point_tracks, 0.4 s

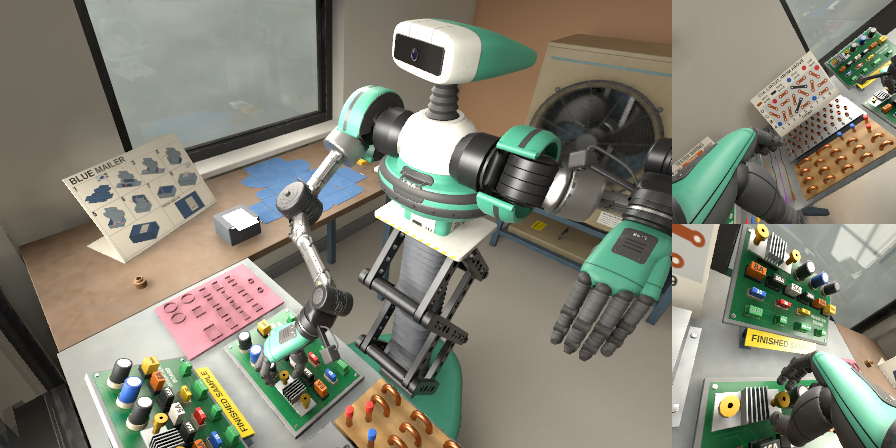R -109 324 805, -1 82 57, -99 8 -13, 35, tips 12 25 123, 24 75 125, 6 74 125, -10 40 63, -21 40 57. L 328 122 508, -1 82 58, 73 -39 56, 96, tips 15 12 123, 21 -106 124, 4 -106 125, -13 -107 122, -28 -104 102. Base. Camera 783, 0 -82 -57
0: (279.8, 338.3, 0.737)
1: (296.9, 373.1, 0.809)
2: (271.2, 376.6, 0.802)
3: (0.012, 0.025, 0.123)
4: (0.024, 0.075, 0.125)
5: (0.006, 0.074, 0.125)
6: (-0.010, 0.040, 0.063)
7: (-0.021, 0.040, 0.057)
10: (617.6, 243.2, 0.439)
11: (593.2, 292.0, 0.541)
12: (561.9, 337.6, 0.476)
13: (0.015, 0.012, 0.123)
14: (0.021, -0.106, 0.124)
15: (0.004, -0.106, 0.125)
16: (-0.013, -0.107, 0.122)
17: (-0.028, -0.104, 0.102)
base: (0.000, 0.000, 0.000)

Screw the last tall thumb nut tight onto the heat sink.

0: (276.6, 305.2, 0.732)
1: (296.8, 341.7, 0.807)
2: (265.6, 348.3, 0.793)
3: (0.015, 0.016, 0.125)
4: (0.024, 0.077, 0.125)
5: (0.006, 0.077, 0.125)
6: (-0.010, 0.040, 0.065)
7: (-0.021, 0.040, 0.059)
10: (617.2, 242.7, 0.440)
11: (592.9, 291.5, 0.542)
12: (561.6, 337.0, 0.476)
